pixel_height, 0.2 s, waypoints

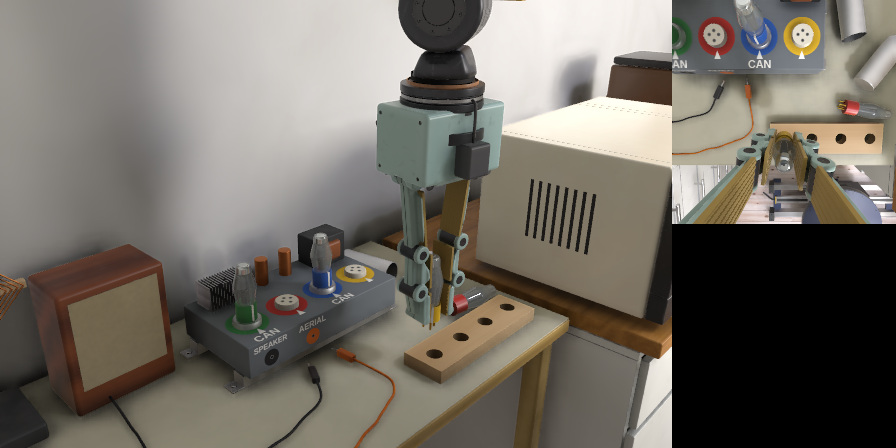R 111 376 680, 0 100 0, 81 0 58, 25. Base. Camera 469, 0 38 93, 100 1 0

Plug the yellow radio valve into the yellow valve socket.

R414272114500485499493 B500500500
